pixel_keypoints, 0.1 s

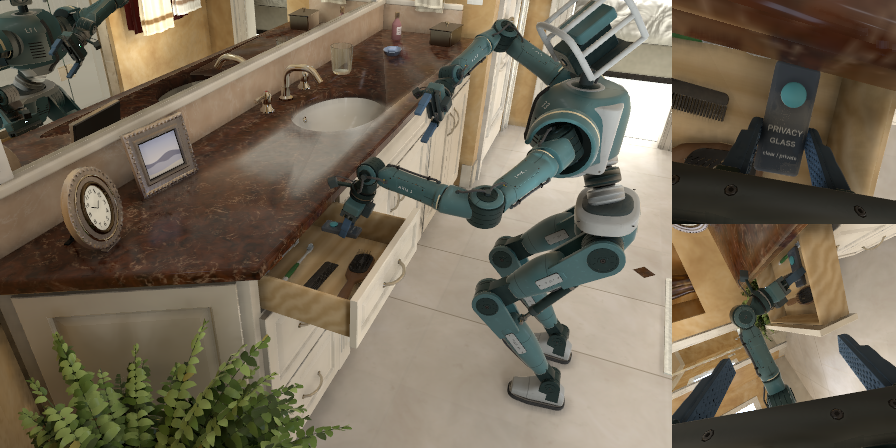R 252 -287 1615, -48 80 -36, 27 53 81, 110. L 31 12 1562, -29 71 64, 42 -51 75, 45. Camera 925, 0 -84 -54

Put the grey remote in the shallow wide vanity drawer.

R601308500 L519466511510505507502520512
